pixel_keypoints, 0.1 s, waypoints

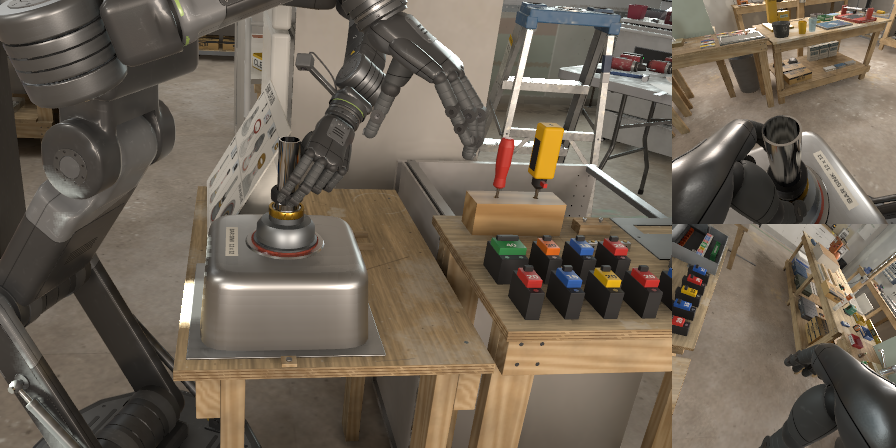R 97 -101 783, -8 91 41, 95 19 -25, 96, tips 15 -12 123, 21 106 124, 4 106 125, -13 107 122, -28 104 102. L -77 -58 1104, -59 75 32, -5 -42 91, 58, tips 15 -10 124, 24 -83 125, 6 -83 125, -9 -40 66, -21 -39 60. Base. Camera 623, 7 -91 -41

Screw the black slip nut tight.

R597209500535357500632380499 L494356506449432500455460497t500500500i500500500m500500500r500500499l500500500 B500500500
